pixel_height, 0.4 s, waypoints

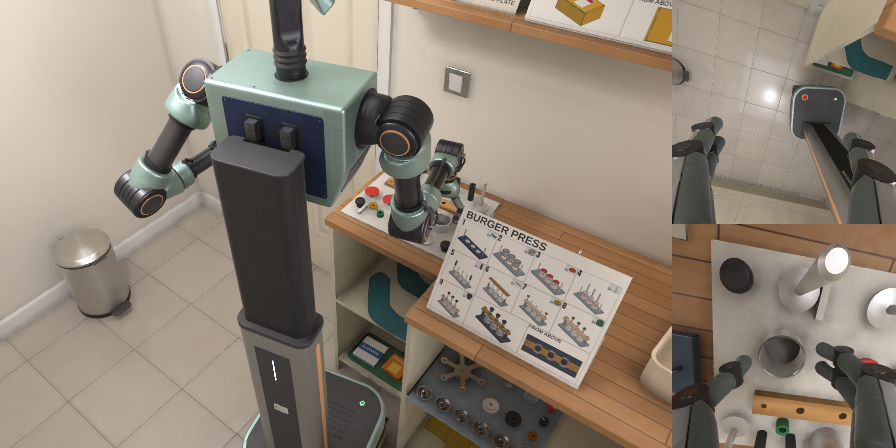R 295 1146 1322, 0 100 0, -91 0 43, 70, tips 0 -44 146, 12 42 147, -12 42 147. L -291 1077 1320, 0 100 0, 90 0 -43, 126, tips 0 75 145, 12 -74 147, -12 -74 147. Base. Camera 1203, -2 66 75, 100 3 0

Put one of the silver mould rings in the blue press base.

R440219042500500499485t500508500i500492500m500492500 L250202127500500500500
